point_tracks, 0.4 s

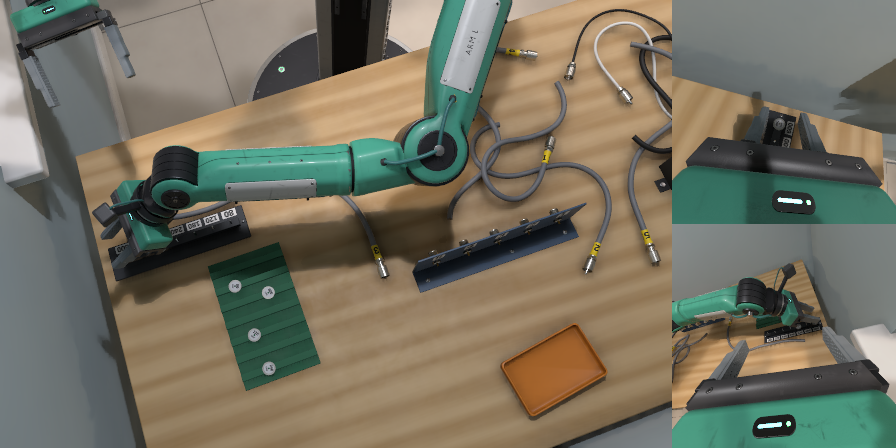R -359 -203 889, 35 90 24, -94 35 4, 110. L -361 39 1000, -64 51 58, -44 -86 27, 44. Camera 1037, 0 -29 -96
0: (50.4, 1.2, 0.860)
1: (129.8, 67.0, 0.887)
2: (47.5, 99.1, 0.892)
10: (147.8, 208.7, 0.930)
11: (107.4, 230.1, 1.008)
12: (120.6, 263.9, 0.991)

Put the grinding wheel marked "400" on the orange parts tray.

0: (50.6, 1.3, 0.860)
1: (130.0, 67.2, 0.887)
2: (47.6, 99.3, 0.892)
10: (149.0, 209.7, 0.933)
11: (108.6, 231.0, 1.011)
12: (121.8, 264.7, 0.994)
